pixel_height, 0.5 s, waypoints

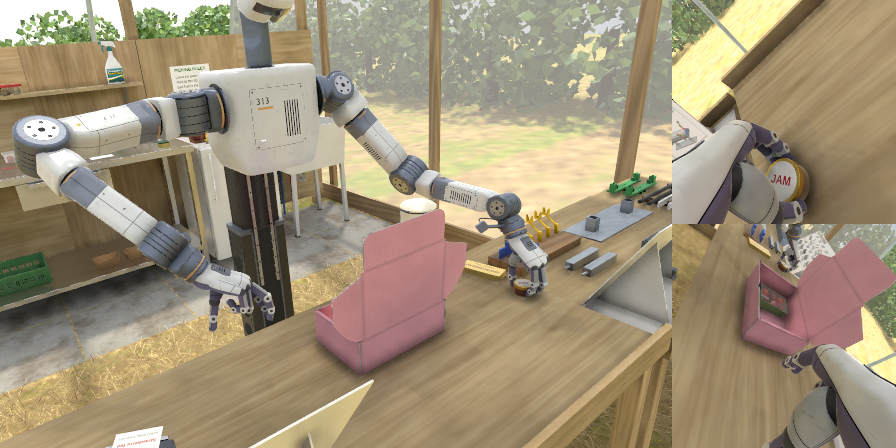R -233 530 849, 10 99 -7, 98 -9 19, 96, tips 15 -12 123, 24 104 125, 6 106 125, -10 40 67, -22 39 60. L 458 649 1118, -3 100 5, -52 -5 85, 40, tips 16 -15 124, 24 -70 125, 6 -71 125, -10 -41 58, -21 -40 53. Base. Camera 669, -2 36 93, 100 7 0

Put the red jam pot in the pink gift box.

Rt500500500i500502499m500500500r500500500l500500500 L523274056500500500485t501491499i499505499m500505499r499497497l500499498 B500500500
